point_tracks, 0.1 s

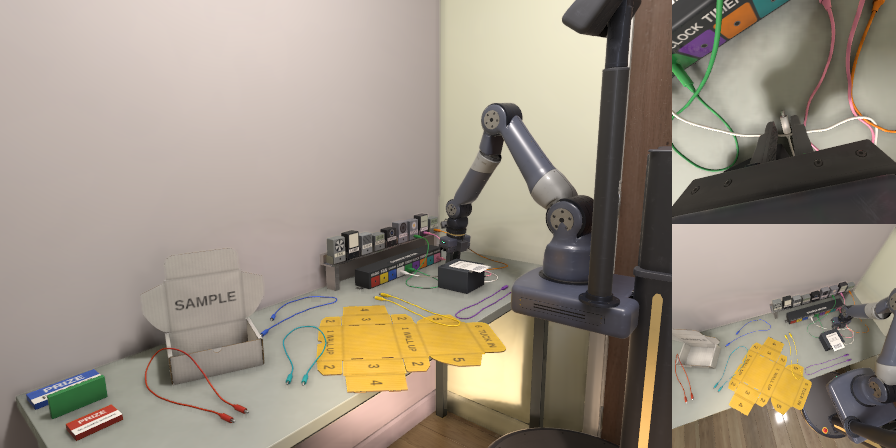R 418 158 1726, -3 95 31, 83 -14 54, 22. Base. Camera 549, -4 -98 -20
0: (454.5, 235.3, 1.689)
1: (446.8, 267.8, 1.715)
2: (454.9, 265.6, 1.737)
base: (0.000, 0.000, 0.000)

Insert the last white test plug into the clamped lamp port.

0: (454.8, 239.1, 1.692)
1: (447.2, 271.6, 1.717)
2: (455.3, 269.3, 1.739)
